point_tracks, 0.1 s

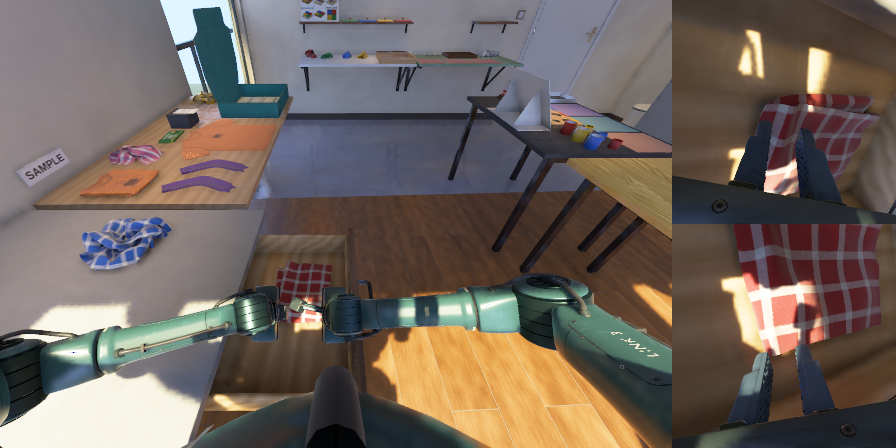R -26 226 651, -22 31 93, -1 -95 31, 22. L -153 224 653, -2 31 95, -1 -95 31, 22. Base. Head 0 41. Camera 1340, 0 -75 -66
0: (335.3, 313.1, 0.540)
1: (324.8, 321.0, 0.645)
2: (324.9, 303.5, 0.658)
10: (263.3, 312.0, 0.539)
11: (275.3, 302.5, 0.660)
12: (274.2, 320.1, 0.646)
base: (0.000, 0.000, 0.000)
head: (-0.001, 0.722)

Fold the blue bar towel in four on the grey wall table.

0: (336.3, 304.7, 0.518)
1: (325.2, 319.3, 0.617)
2: (325.3, 301.1, 0.634)
10: (258.9, 303.6, 0.518)
11: (271.9, 300.3, 0.637)
12: (270.4, 318.5, 0.620)
head: (-0.001, 0.723)
